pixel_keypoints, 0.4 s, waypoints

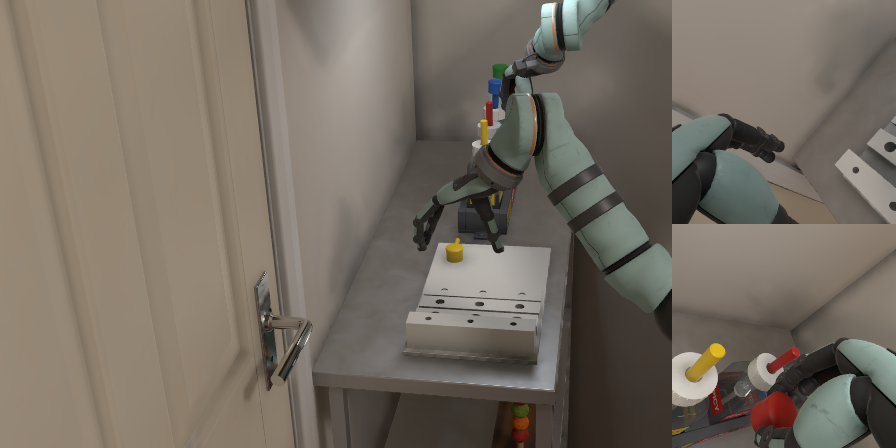R 311 -190 1779, 5 88 47, -40 -41 82, 20, tips 11 24 104, 20 56 105, 4 56 105. L 165 25 1376, 7 90 43, 95 7 -31, 81, tips 13 10 103, 18 -89 104, 3 -89 105. Base. Camera 828, -7 -90 -44

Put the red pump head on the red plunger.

R664191519664294522661287516t502523491i498488496m500487495 L621402500660531500586523500 B500500500
